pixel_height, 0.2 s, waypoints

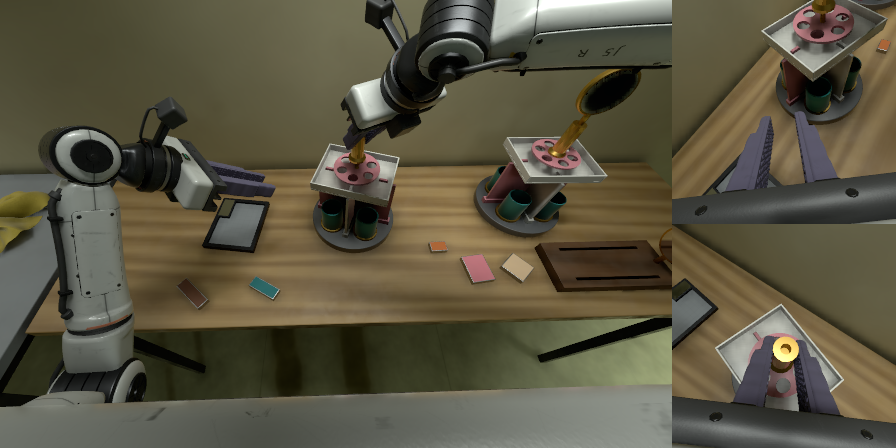R 40 317 419, -27 82 51, 88 0 47, 24. L -140 382 365, 55 68 48, 64 1 -76, 26. Base. Camera 563, 0 81 58, 100 0 0

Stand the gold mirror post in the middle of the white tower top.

R357139242500500500477 L261184181 B500500500
